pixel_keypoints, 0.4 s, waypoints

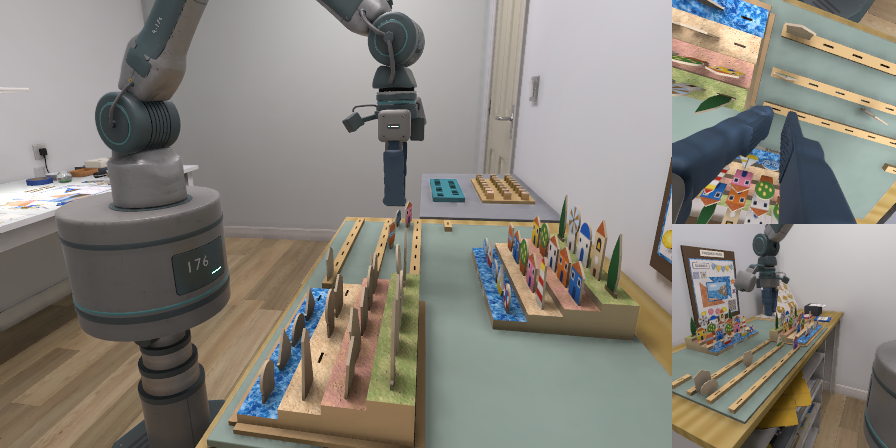R 101 -41 709, 3 96 28, 20 -28 94, 14. Base. Camera 335, -3 -96 -29

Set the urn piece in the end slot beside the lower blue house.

R556361637561458638549453627 B500500500
